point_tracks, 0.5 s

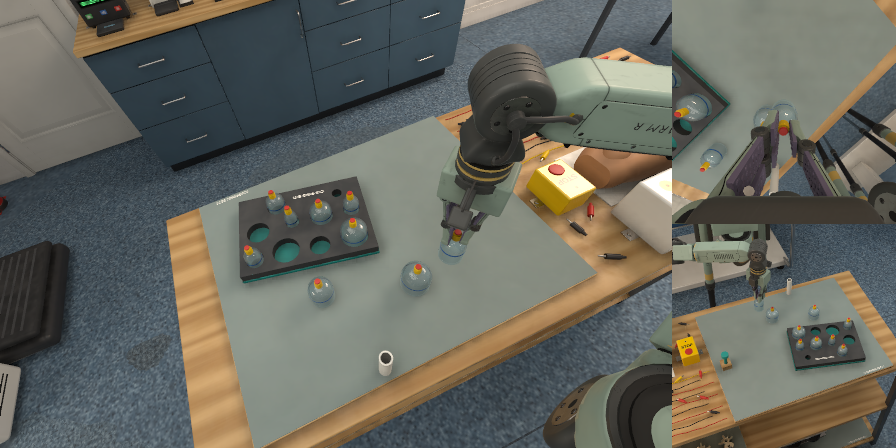R 197 12 513, 12 57 82, 86 36 -37, 12. Base. Camera 624, -11 -56 -82
0: (475.8, 180.2, 0.415)
1: (447.7, 226.9, 0.519)
2: (467.9, 234.4, 0.507)
base: (0.000, 0.000, 0.000)

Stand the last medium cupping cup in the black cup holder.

0: (382.1, 158.0, 0.428)
1: (376.0, 209.0, 0.530)
2: (387.0, 213.3, 0.522)
